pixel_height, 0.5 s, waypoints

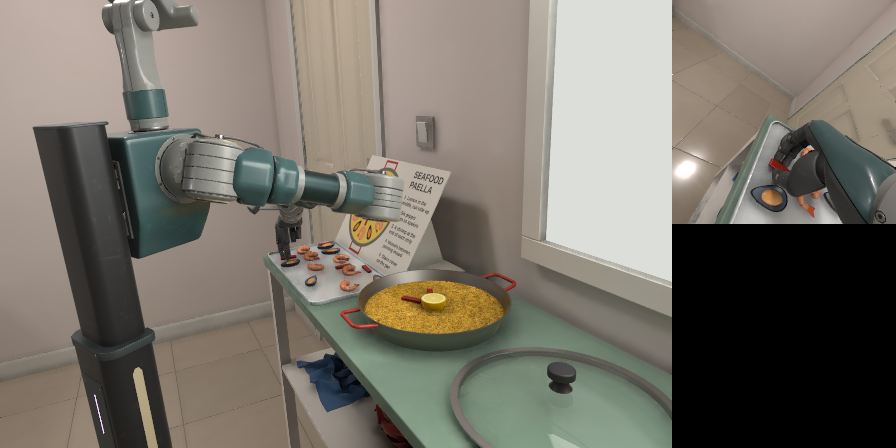R -178 448 1306, -1 100 0, -29 0 96, 8, tips 15 33 124, 23 57 125, 6 56 125, -10 40 61, -20 39 55. Base. Camera 475, -2 27 96, 100 7 0

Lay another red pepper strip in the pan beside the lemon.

R294242074500501500492t500511497i499496499m500495498r500500497l500501497 B500500500
